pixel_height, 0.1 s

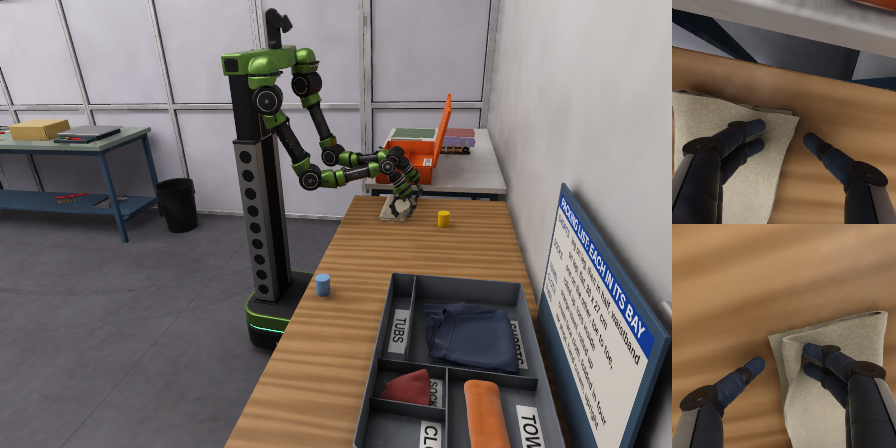R 271 823 1836, 3 100 0, -94 2 35, 40, tips 0 -29 145, 12 28 146, -12 28 146. L 333 824 2027, 3 100 7, 99 -2 -14, 40, tips 0 29 145, 12 -28 146, -12 -28 146. Base. Camera 849, -2 42 91, 100 5 0

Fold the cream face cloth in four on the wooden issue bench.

R403213027496500488499t500500500i500500500m500500500 L411197027498500487500t500500500i500500500m500500500 B500500500
